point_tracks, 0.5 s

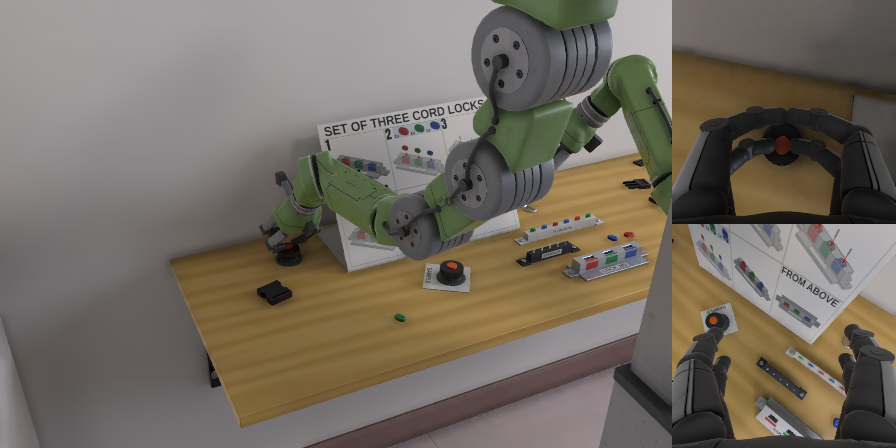R 396 -115 1428, -50 57 65, 48 -44 76, 126, tips 18 -74 147, 18 74 147, -18 74 147, -18 -74 147. L -110 31 1488, -32 47 82, 82 -29 49, 0, tips 18 8 130, 18 -5 130, -18 -16 131, -18 14 131. Base. Camera 801, -1 -87 -50
0: (575.6, 126.4, 1.351)
1: (522.2, 180.2, 1.373)
2: (541.7, 152.7, 1.484)
3: (0.018, -0.074, 0.147)
4: (0.018, 0.074, 0.147)
5: (-0.018, 0.074, 0.147)
6: (-0.018, -0.074, 0.147)
10: (298.4, 210.1, 1.390)
11: (286.7, 236.6, 1.493)
12: (278.4, 239.5, 1.483)
13: (0.018, 0.008, 0.130)
14: (0.018, -0.005, 0.130)
15: (-0.018, -0.016, 0.131)
16: (-0.018, 0.014, 0.131)
base: (0.000, 0.000, 0.000)

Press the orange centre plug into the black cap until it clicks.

0: (575.5, 126.4, 1.351)
1: (522.1, 180.2, 1.373)
2: (541.6, 152.7, 1.484)
10: (298.6, 210.6, 1.390)
11: (292.4, 235.1, 1.500)
12: (273.0, 241.9, 1.477)
13: (0.018, 0.022, 0.130)
14: (0.018, -0.021, 0.131)
15: (-0.018, -0.022, 0.131)
16: (-0.018, 0.023, 0.131)
